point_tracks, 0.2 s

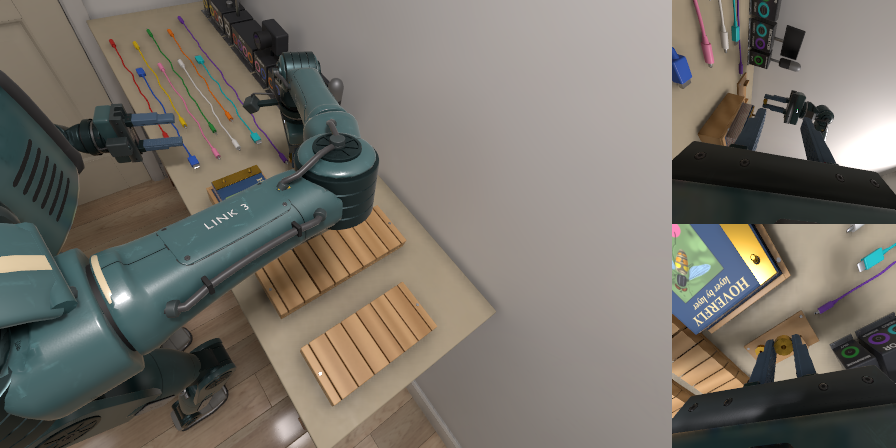R -90 -149 743, -13 52 84, -24 -84 48, 23. L -335 -192 688, 96 -16 23, 11 -55 -83, 50. Base. Camera 665, 14 -51 -85
0: (296.0, 112.7, 0.642)
1: (296.1, 163.3, 0.733)
2: (292.6, 148.7, 0.754)
10: (106.0, 135.2, 0.661)
11: (166.0, 115.8, 0.659)
12: (176.2, 142.2, 0.717)
base: (0.000, 0.000, 0.000)

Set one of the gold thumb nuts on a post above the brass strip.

0: (275.5, 113.0, 0.623)
1: (277.5, 160.9, 0.720)
2: (274.9, 154.1, 0.729)
10: (106.0, 135.4, 0.661)
11: (166.0, 115.8, 0.659)
12: (176.2, 142.2, 0.717)
